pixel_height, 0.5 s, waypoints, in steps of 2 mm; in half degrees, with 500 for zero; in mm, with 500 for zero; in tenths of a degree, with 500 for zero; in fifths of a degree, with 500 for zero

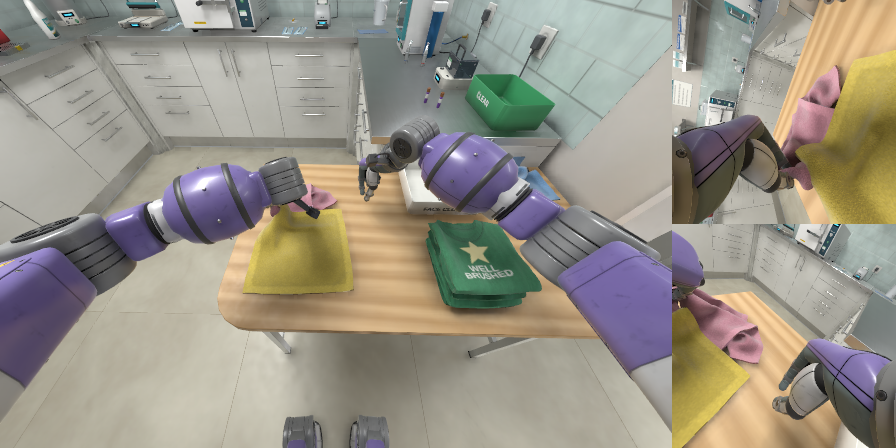R 80 434 450, -9 98 -15, -33 11 94, 3, tips 15 34 124, 16 60 125, 6 43 74, -10 40 66. L -170 427 418, -56 82 10, -17 0 -99, 1, tips 12 -32 126, 17 -51 125, 6 -45 63, -10 -43 56. Base. Head 0 52. Camera 1309, 0 78 62, 100 0 0

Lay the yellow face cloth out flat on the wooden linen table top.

R364193438500500500501t500501500i500500500m500500500r500500501 L266200436502498510499t504482495i502513495m500500500r500501500 B500500500
